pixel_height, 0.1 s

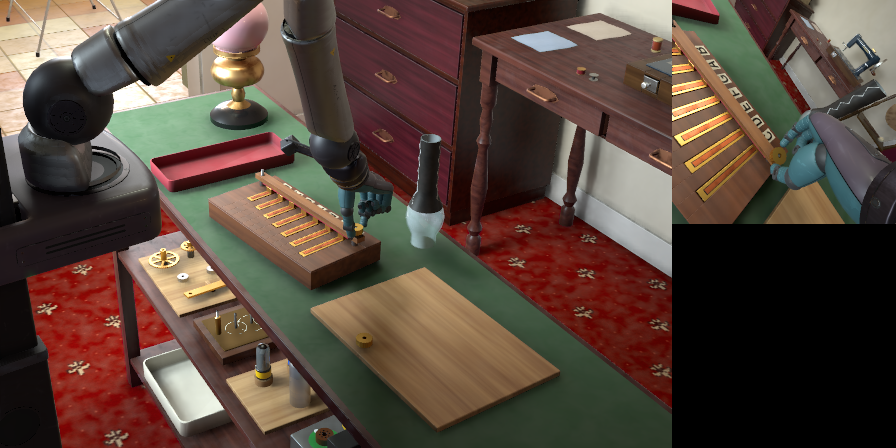R 54 858 1446, 0 100 -1, 50 1 86, 17, tips 15 25 124, 16 69 126, 6 43 73, -10 40 65, -21 39 59. Base. Camera 940, 1 51 86, 100 -2 0

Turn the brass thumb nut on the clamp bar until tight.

R357225082500483501497t499502499i500500500m500500500r500500500l500500500 B500500500
